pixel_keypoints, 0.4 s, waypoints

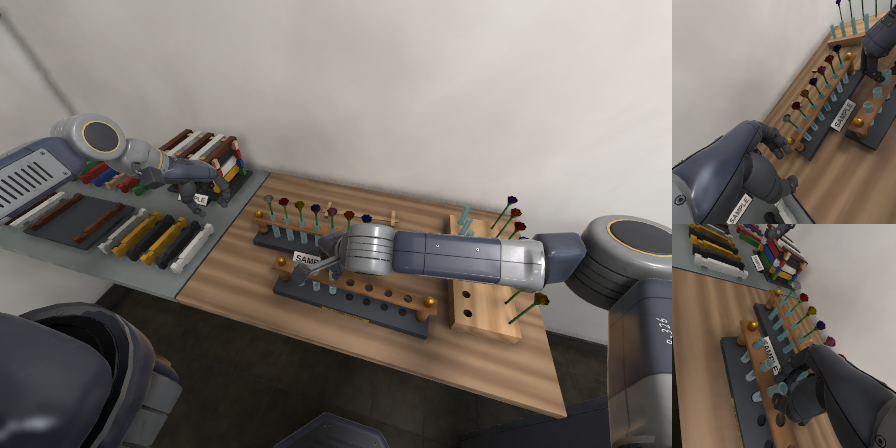R -7 105 594, 2 68 74, -41 -67 62, 11, tips 15 32 124, 23 60 125, 6 58 125, -10 40 63, -21 40 57. L -279 -40 590, 0 68 73, -66 55 -52, 32, tips 14 -23 124, 24 -70 125, 6 -70 125, -10 -40 66, -22 -39 59. Base. Camera 631, 0 -68 -73

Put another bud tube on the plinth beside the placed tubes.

R494523517499578519494566511t500502499i500499500m500499499r500500500l500500500 L355404500367480503385465497t500500500i500500500m500500500r500500499l500500500 B500500500
